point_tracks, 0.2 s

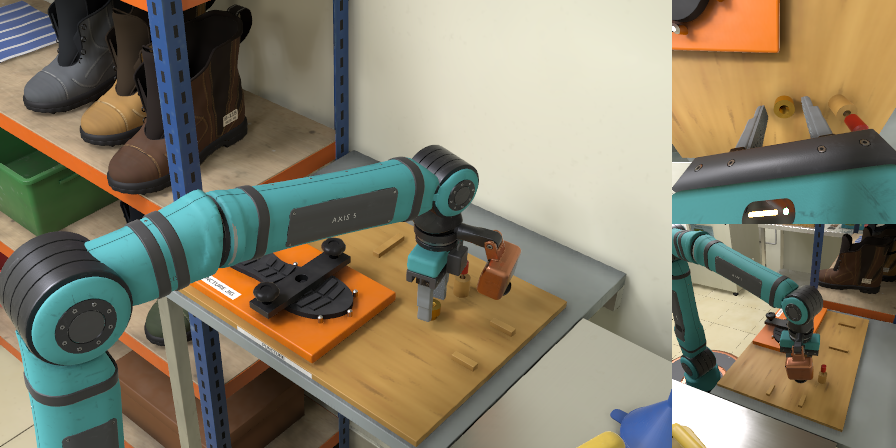R 149 121 1440, 0 81 58, 46 -52 72, 48. Camera 981, -1 -81 -58
0: (435.7, 238.9, 1.370)
1: (422.5, 313.9, 1.415)
2: (439.6, 288.4, 1.464)

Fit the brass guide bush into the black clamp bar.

0: (435.1, 241.6, 1.373)
1: (422.0, 316.4, 1.419)
2: (439.1, 290.8, 1.468)
